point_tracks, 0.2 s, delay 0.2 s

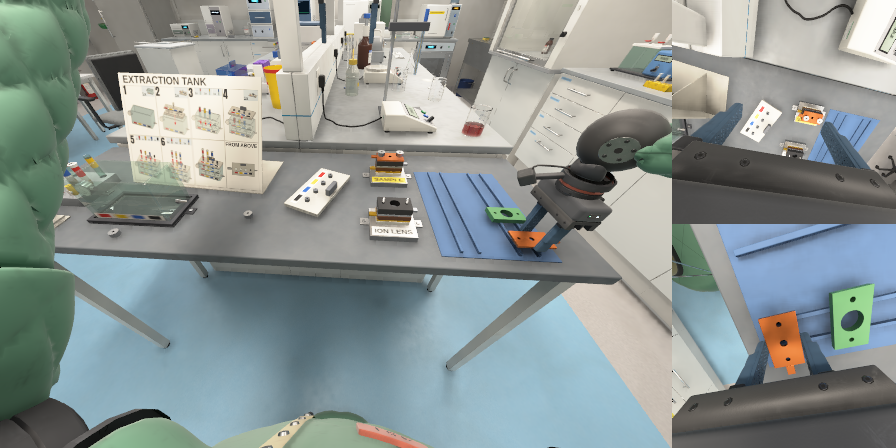R 427 26 481, 1 72 69, 7 -69 72, 46. L 30 -480 576, 0 72 69, 100 5 -5, 110. Base. Camera 388, 0 -72 -69
0: (575.1, 189.0, 0.398)
1: (543.2, 247.1, 0.457)
2: (525.7, 224.7, 0.504)
10: (348.4, -34.4, 0.493)
11: (372.0, 36.5, 0.572)
12: (321.4, 36.3, 0.579)
base: (0.000, 0.000, 0.000)

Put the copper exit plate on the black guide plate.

0: (594.2, 143.6, 0.347)
1: (557.6, 213.5, 0.410)
2: (532.3, 195.5, 0.449)
10: (348.4, -35.3, 0.491)
11: (372.1, 35.9, 0.571)
12: (321.3, 35.7, 0.578)
